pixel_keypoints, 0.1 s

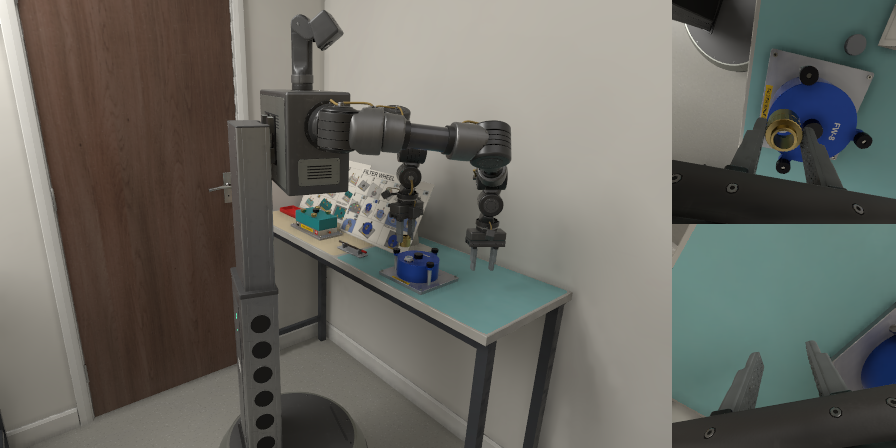R 464 134 1404, -2 95 30, -100 -1 -3, 47. L 230 44 1472, -1 95 30, 81 -17 56, 37. Base. Camera 639, 1 -95 -30

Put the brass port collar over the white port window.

R648508500654561500633561500 L575475492577526492567530494 B500500500
